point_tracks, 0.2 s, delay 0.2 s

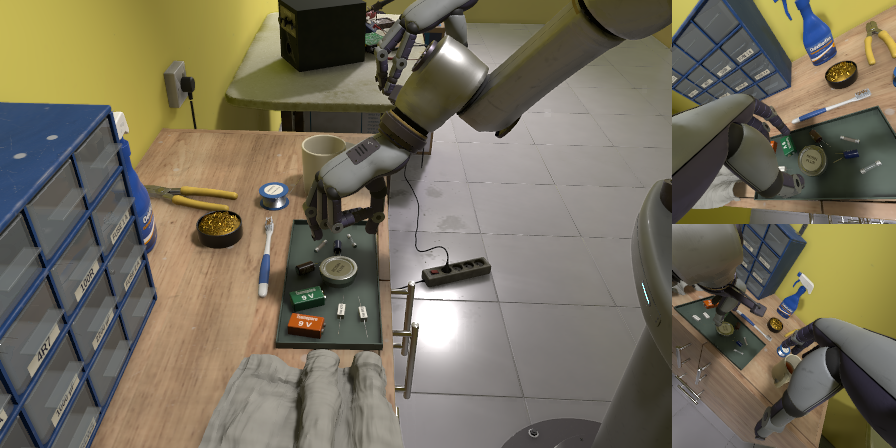R 138 -220 874, 0 82 58, -98 10 -15, 106, tips 16 -12 136, 28 115 137, 5 116 138, -18 116 134. L 13 8 796, -2 82 58, 94 -17 28, 34, tips 16 -12 137, 26 -90 138, 5 -36 98, -11 -31 88. Camera 565, 0 -82 -58
0: (433.0, -1.2, 0.804)
1: (463.8, 77.6, 0.883)
2: (385.3, 82.9, 0.865)
3: (0.016, -0.012, 0.136)
4: (0.028, 0.115, 0.137)
5: (0.005, 0.116, 0.138)
6: (-0.018, 0.116, 0.134)
10: (347.4, 152.7, 0.726)
11: (362.1, 225.4, 0.803)
12: (326.0, 232.2, 0.788)
13: (0.016, -0.012, 0.137)
14: (0.026, -0.090, 0.138)
15: (0.005, -0.036, 0.098)
16: (-0.011, -0.031, 0.088)

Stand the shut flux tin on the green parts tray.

0: (433.0, -1.3, 0.804)
1: (463.8, 77.6, 0.883)
2: (385.3, 82.8, 0.865)
10: (352.4, 136.0, 0.711)
11: (367.1, 211.8, 0.788)
12: (330.3, 218.5, 0.772)
13: (0.016, -0.013, 0.137)
16: (-0.011, -0.030, 0.087)
